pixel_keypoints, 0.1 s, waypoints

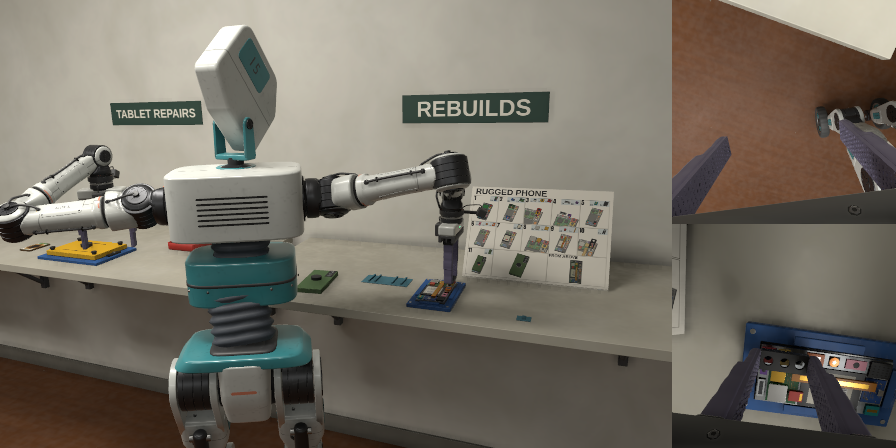R 339 153 1698, 3 97 24, -40 24 -89, 55. L -666 57 1690, 4 97 24, 100 -5 5, 128. Base. Camera 616, -4 -97 -24

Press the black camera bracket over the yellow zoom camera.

R613522503615575500611586505 L269468500 B500500500
